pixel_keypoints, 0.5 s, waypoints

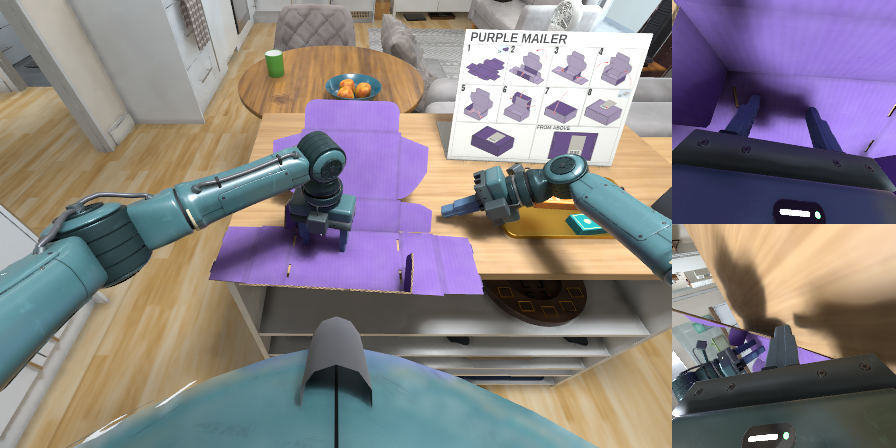R 238 -28 655, -76 25 60, 60 64 48, 0. L -23 36 625, 0 66 75, 97 17 -15, 65. Base. Head 0 49. Camera 1367, 0 -66 -75

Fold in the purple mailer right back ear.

R648459521586474510591488516 L486468512508538509466524510 B500500500 E501500
